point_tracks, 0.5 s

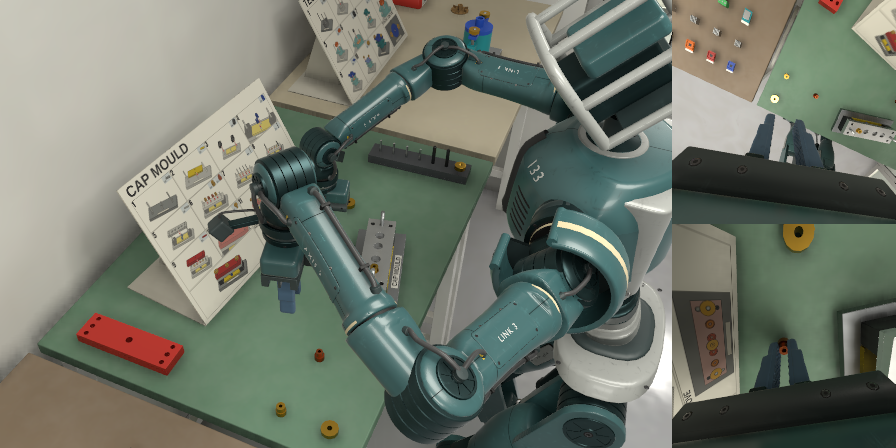R -31 10 1491, 0 73 68, 99 11 -12, 11. L -63 98 994, -1 74 68, 16 -67 73, 25. Base. Camera 1046, 1 -74 -68
0: (319.6, 182.9, 1.409)
1: (312.7, 226.8, 1.492)
2: (327.6, 228.5, 1.489)
10: (286.3, 230.7, 0.912)
11: (292.8, 282.2, 1.010)
12: (286.0, 306.5, 0.977)
base: (0.000, 0.000, 0.000)

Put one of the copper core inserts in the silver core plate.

0: (345.5, 180.0, 1.326)
1: (343.0, 227.6, 1.408)
2: (353.1, 228.4, 1.405)
10: (286.5, 230.7, 0.912)
11: (293.0, 282.2, 1.010)
12: (286.2, 306.5, 0.977)
